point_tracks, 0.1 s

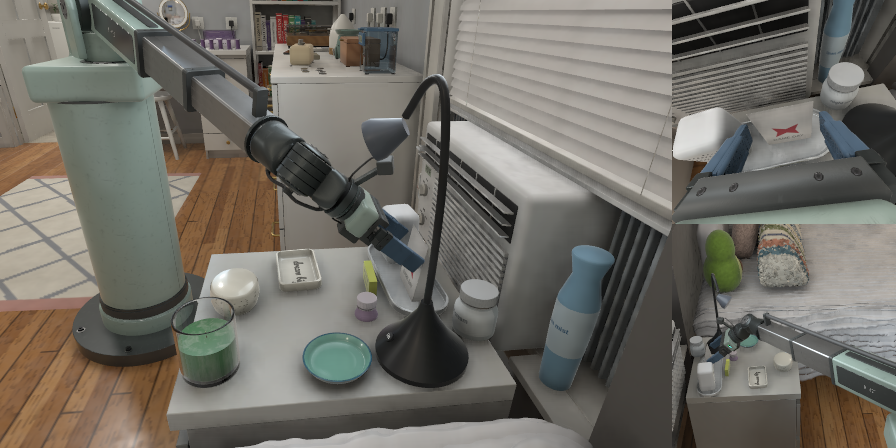R 117 37 734, 76 55 35, 9 44 -89, 94. Camera 444, 1 -90 -44
0: (351.6, 205.1, 0.692)
1: (396.9, 229.8, 0.785)
2: (413.0, 262.7, 0.683)

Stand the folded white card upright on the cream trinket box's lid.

0: (360.8, 210.0, 0.697)
1: (404.8, 233.9, 0.790)
2: (421.9, 267.2, 0.688)
